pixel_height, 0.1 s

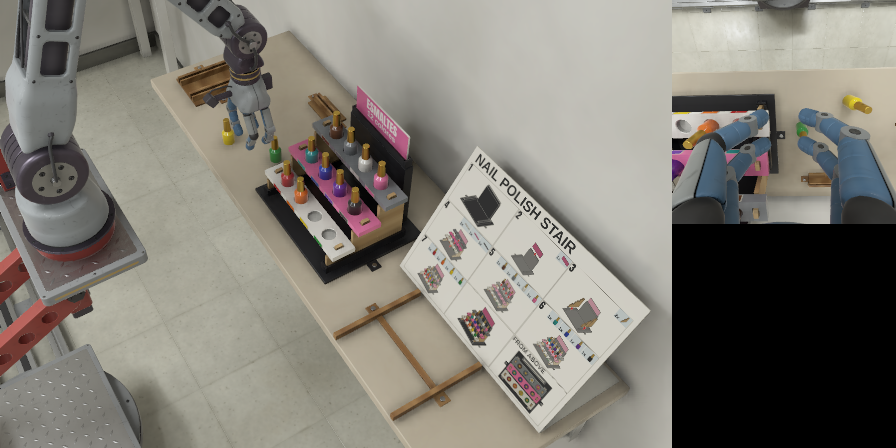R -169 1070 1146, 0 100 -1, -53 1 85, 32, tips 18 -24 147, 18 24 147, -18 24 147, -18 -24 146. Base. Camera 1215, 0 77 64, 100 -1 0

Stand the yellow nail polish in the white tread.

R237122135501500500499t500500500i500500500m500500500r500500500
